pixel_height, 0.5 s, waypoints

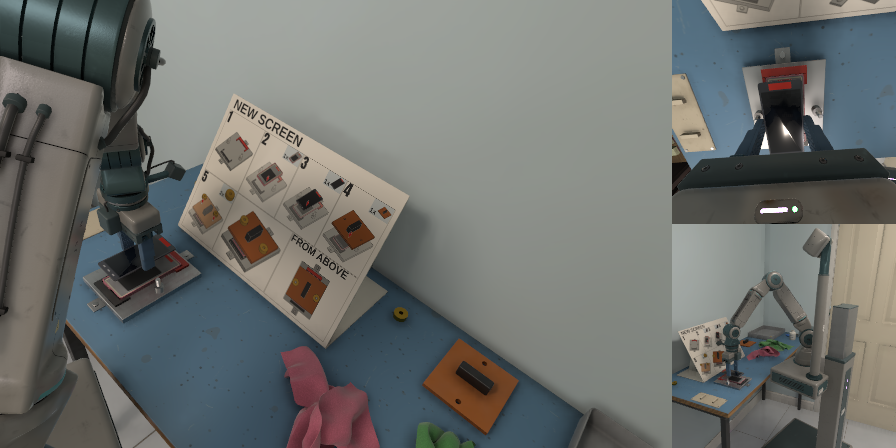R -266 607 580, 0 100 0, 76 0 -65, 55. Camera 673, 10 64 76, 99 -15 0

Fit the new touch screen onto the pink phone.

R140264039500500500494
